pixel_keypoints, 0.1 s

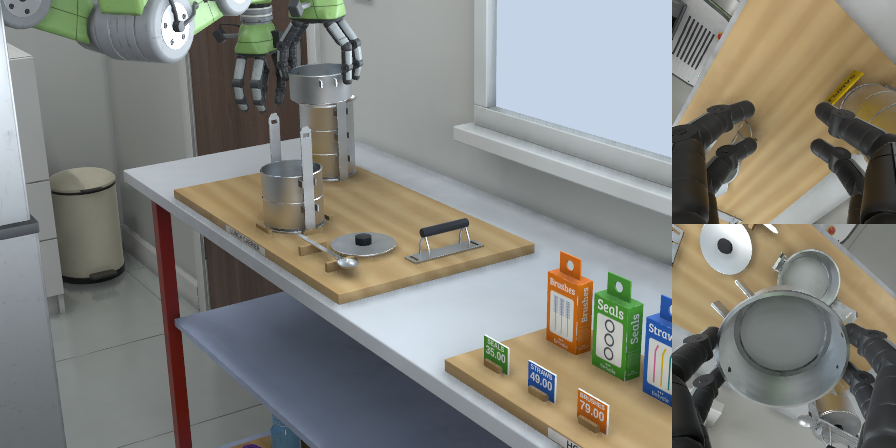R -28 -263 1945, 4 94 33, -91 -10 39, 100, tips 18 -59 148, 18 57 148, -18 57 148, -18 -59 147. L -140 -231 2108, 4 94 33, 40 -32 86, 50, tips 19 33 147, 18 -33 147, -18 -33 147, -18 33 147. Base. Camera 678, -4 -94 -33

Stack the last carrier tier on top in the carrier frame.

R463179498494284503437283492t500505501i500489501m500489501r500514501 L421221500435310501416323499t500500500i500500500m500500500r500500500 B500500500
